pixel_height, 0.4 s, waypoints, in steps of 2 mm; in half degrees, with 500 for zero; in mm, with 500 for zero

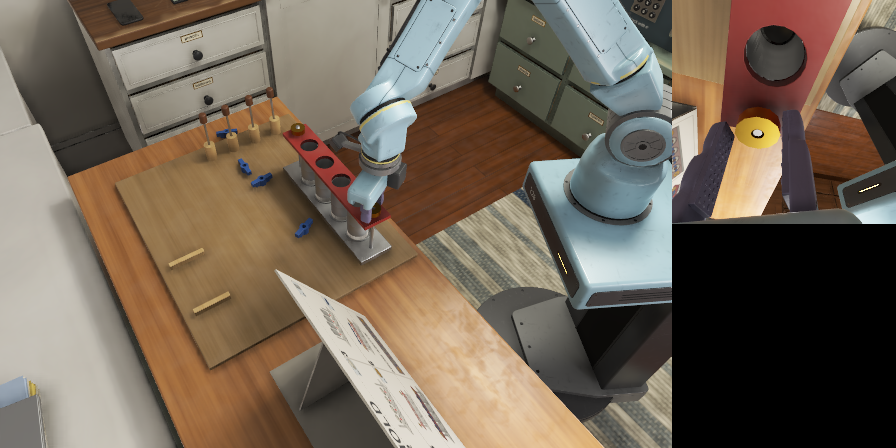R 61 702 649, -1 100 0, 48 0 88, 38. Camera 1703, -1 76 65, 100 2 0

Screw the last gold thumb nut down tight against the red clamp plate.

R375200500501501499482
